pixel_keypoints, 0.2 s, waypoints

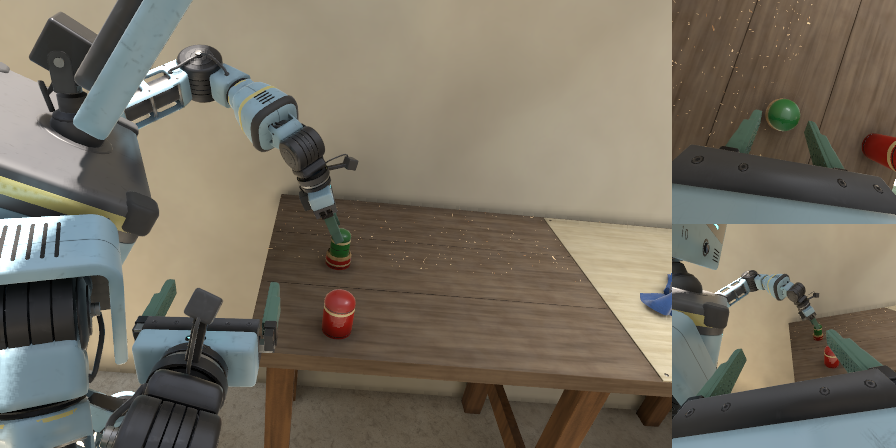R -133 80 549, -1 -45 89, 100 3 2, 110. L 0 12 1065, 33 79 52, 11 52 -85, 60. Base. Camera 647, 10 -85 -51

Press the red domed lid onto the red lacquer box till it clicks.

R359713500 L472413469493498468491470470 B500500500
